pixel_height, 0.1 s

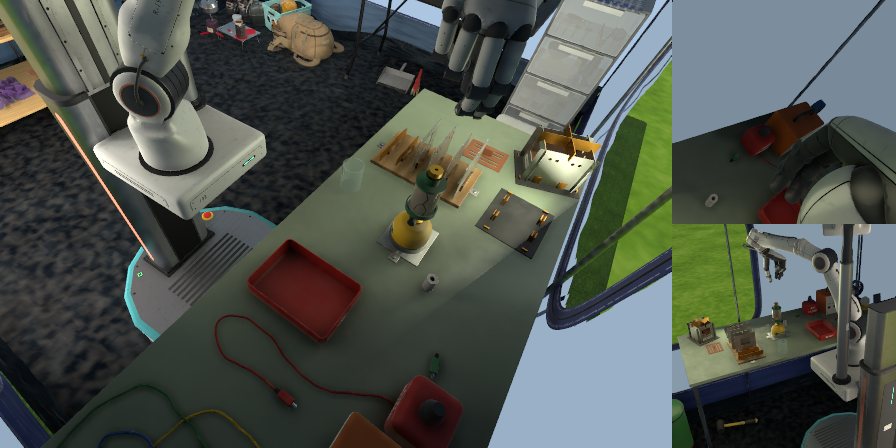R 228 290 478, 0 100 -1, -17 -1 -98, 42, tips 21 35 176, 34 98 178, 9 98 178, -14 57 94, -30 56 85. Base. Camera 684, 6 80 60, 100 -7 0

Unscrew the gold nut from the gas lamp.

R467099383t500500500i500500500m500500500l500500500 B500500500
